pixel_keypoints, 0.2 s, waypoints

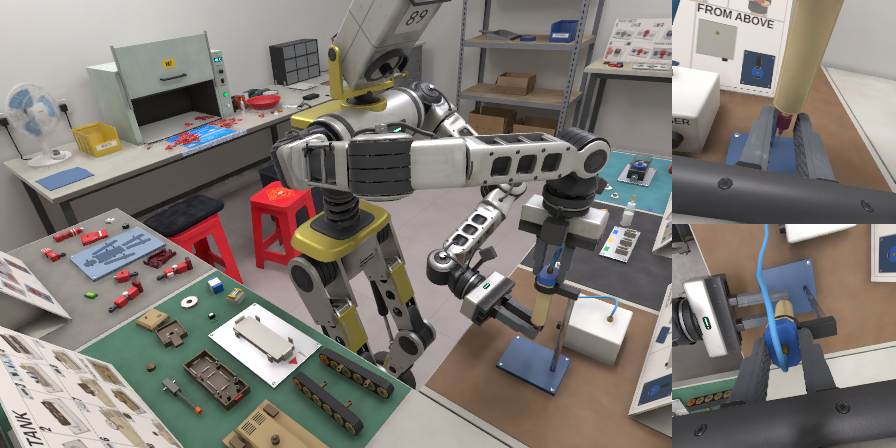R 359 78 693, 7 86 51, 75 29 -60, 27. L 365 191 763, 68 48 -56, -73 39 -55, 20. Base. Camera 669, -8 -86 -51

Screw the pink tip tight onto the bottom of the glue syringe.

R726476501705566489718572512 L650588518688659506703647496 B500500500
